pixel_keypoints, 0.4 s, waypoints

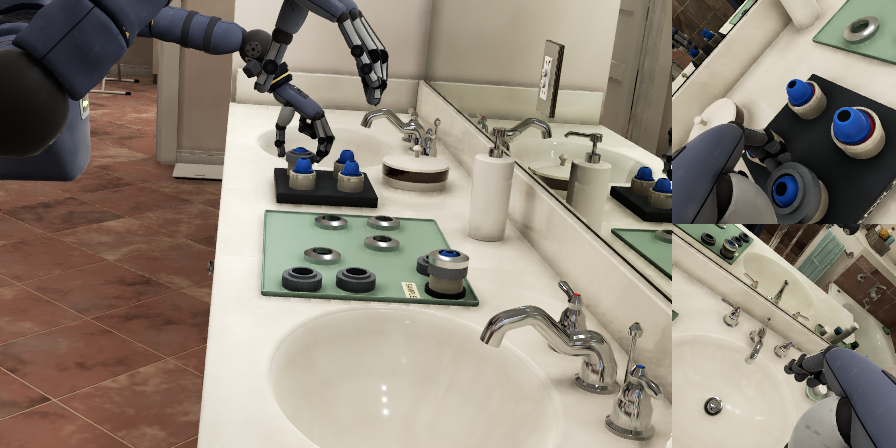R -19 -147 1026, -8 95 29, 100 8 2, 96, tips 15 -12 123, 21 106 124, 4 106 125, -13 107 122, -28 104 102. L -70 -141 1905, -8 95 29, -98 -13 16, 59, tips 14 -9 124, 24 -83 125, 7 -83 125, -10 -42 58, -22 -41 53. Base. Camera 497, 8 -95 -29

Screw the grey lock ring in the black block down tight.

R490131500 L469305500448393489481394511t501499500i499500500m500500500r500501505l501501505 B500500500
